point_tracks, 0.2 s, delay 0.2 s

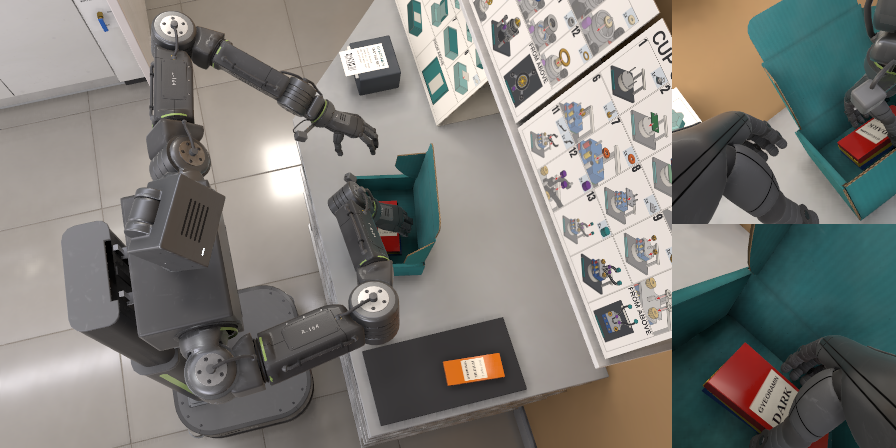R 125 -1 1596, 1 35 94, 100 -4 0, 67, tips 12 -1 105, 18 79 106, 3 79 105, -11 79 102, -23 80 90. L 48 -172 1561, 25 58 78, -96 4 27, 67, tips 13 0 105, 17 -79 105, 4 -79 105, -11 -79 102, -23 -79 90. Base. Camera 1534, -1 -35 -94
0: (390.2, 203.6, 1.484)
1: (368.9, 223.2, 1.596)
2: (404.9, 221.8, 1.596)
3: (0.012, -0.001, 0.105)
4: (0.018, 0.079, 0.106)
5: (0.003, 0.079, 0.105)
6: (-0.011, 0.079, 0.102)
7: (-0.023, 0.080, 0.090)
10: (343.5, 114.0, 1.468)
11: (337.8, 151.3, 1.573)
12: (373.4, 148.6, 1.549)
13: (0.013, 0.000, 0.105)
14: (0.017, -0.079, 0.105)
15: (0.004, -0.079, 0.105)
16: (-0.011, -0.079, 0.102)
17: (-0.023, -0.079, 0.090)
base: (0.000, 0.000, 0.000)

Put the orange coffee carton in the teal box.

0: (382.2, 202.4, 1.431)
1: (360.8, 222.7, 1.543)
2: (398.1, 221.2, 1.543)
3: (0.012, 0.000, 0.105)
4: (0.018, 0.079, 0.105)
6: (-0.011, 0.080, 0.102)
7: (-0.023, 0.079, 0.090)
10: (343.5, 114.1, 1.468)
11: (337.9, 151.3, 1.573)
12: (373.4, 148.6, 1.549)
16: (-0.011, -0.080, 0.102)
17: (-0.023, -0.080, 0.090)
